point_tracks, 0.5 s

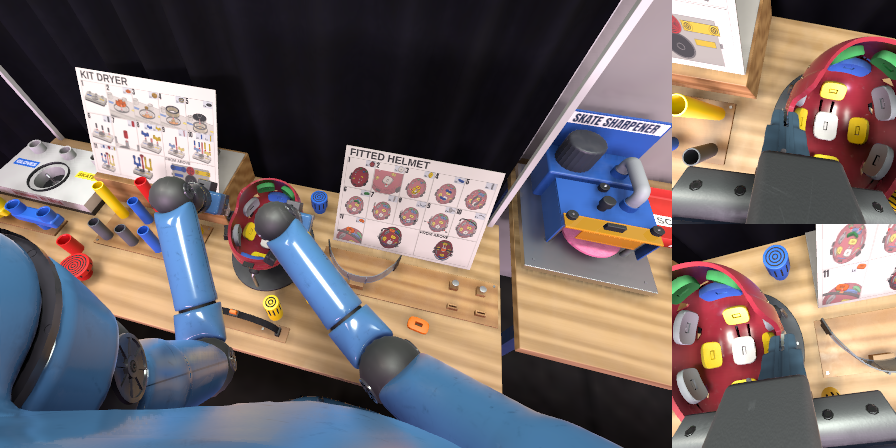R -92 -7 834, 9 -1 100, 97 23 -9, 3. L -294 -55 854, 9 -1 100, 97 23 -9, 3. Base. Head 14 56. Camera 895, 0 -56 -83
0: (287.5, 220.3, 0.715)
1: (294.4, 219.1, 0.835)
2: (303.1, 221.2, 0.833)
10: (197.7, 198.6, 0.734)
11: (225.3, 202.8, 0.853)
12: (216.9, 200.7, 0.855)
base: (0.000, 0.000, 0.000)
head: (0.250, 0.976)

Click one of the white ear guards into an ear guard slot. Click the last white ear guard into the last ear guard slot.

0: (288.2, 223.0, 0.721)
1: (295.8, 221.1, 0.841)
2: (303.3, 223.0, 0.839)
10: (199.7, 201.8, 0.740)
11: (226.4, 204.0, 0.859)
12: (219.2, 202.4, 0.860)
head: (0.249, 0.976)
